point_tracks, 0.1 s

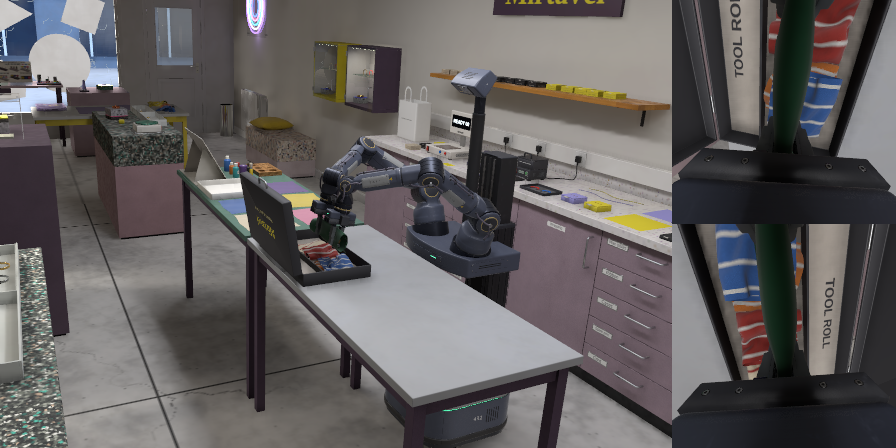R -62 29 2580, -23 95 20, -87 -11 -48, 16. L -6 67 2466, -23 95 21, 87 11 48, 20. Base. Camera 1774, 4 -95 -30
0: (326.3, 201.6, 2.555)
1: (323.5, 230.8, 2.588)
2: (315.5, 229.9, 2.571)
10: (340.7, 210.6, 2.442)
11: (338.0, 241.2, 2.476)
12: (328.8, 240.2, 2.457)
base: (0.000, 0.000, 0.000)

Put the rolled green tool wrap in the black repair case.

0: (319.4, 203.1, 2.544)
1: (315.3, 232.4, 2.574)
2: (308.5, 231.5, 2.559)
10: (333.6, 212.0, 2.430)
11: (329.3, 242.6, 2.461)
12: (321.9, 241.6, 2.445)
